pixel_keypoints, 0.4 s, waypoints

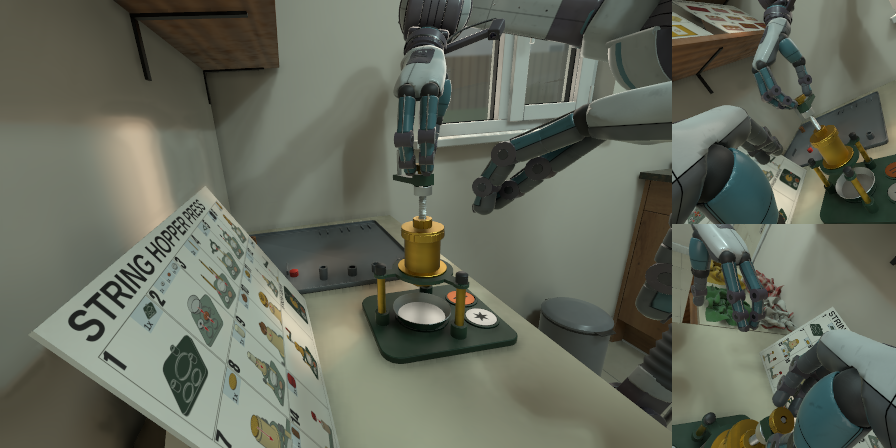R 134 -98 463, 6 95 31, -50 30 -82, 29, tips 21 34 153, 33 83 154, 9 83 155. L 205 14 268, -21 76 61, 57 60 -56, 119, tips 21 14 152, 30 -130 154, 6 -130 154. Base. Camera 344, -7 -95 -30

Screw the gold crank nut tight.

R587276503581402513588408490t500500500i500500500m500500500 L851319499t500500500i500500500m500500500 B500500500
